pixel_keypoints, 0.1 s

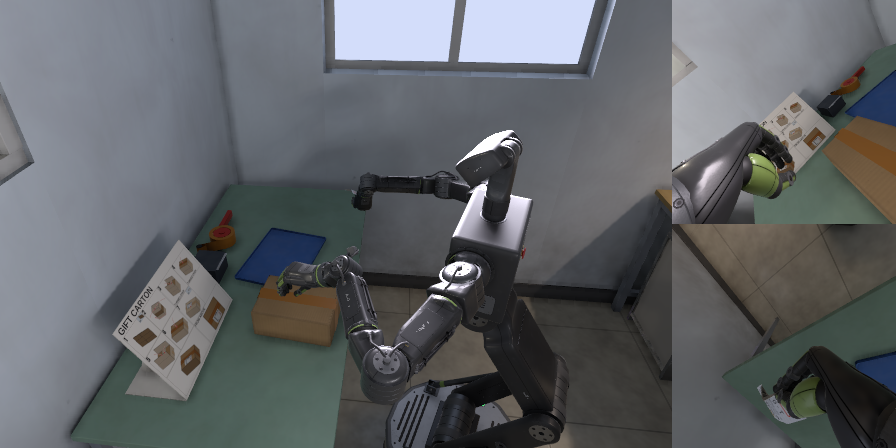R 114 -119 1968, -15 -33 93, 5 94 34, 0, tips 14 43 123, 22 48 125, 4 49 124, -12 43 120, -27 49 109. L -120 185 1284, -33 67 66, 84 53 -13, 10, tips 15 -34 125, 21 -59 125, 4 -59 125, -12 -60 122, -28 -62 109. Base. Camera 1177, -1 -82 -57

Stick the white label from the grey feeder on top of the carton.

R531472490524457490524463491t510525488i497479490m500492495r500500500l500500500 L467556503460600503451591503t500500500i500500500m500500500r500500500l500500500 B500500500
